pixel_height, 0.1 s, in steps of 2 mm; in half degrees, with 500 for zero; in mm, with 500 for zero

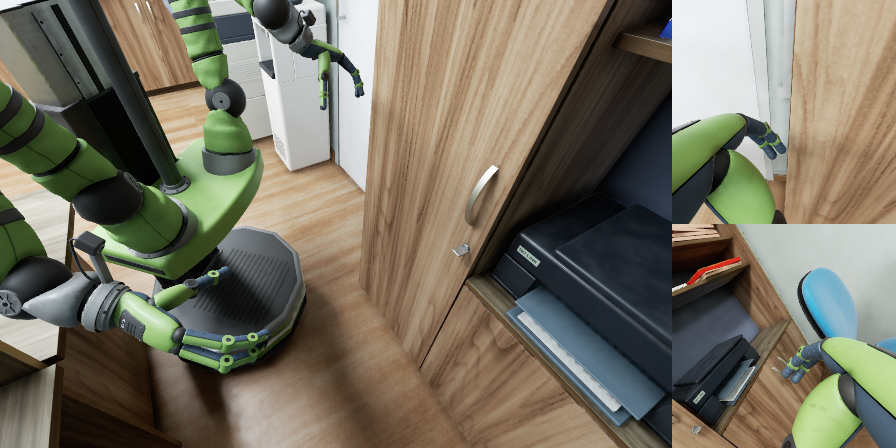R -151 422 237, 73 46 50, 56 0 -83, 118, tips 15 -28 141, 23 110 144, 6 110 144. L 10 365 798, 32 87 -39, -69 -7 -72, 118, tips 15 27 141, 23 -110 144, 6 -110 144. Camera 1371, -1 73 69, 100 1 0

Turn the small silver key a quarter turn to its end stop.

R243310462500500500500 L341107490
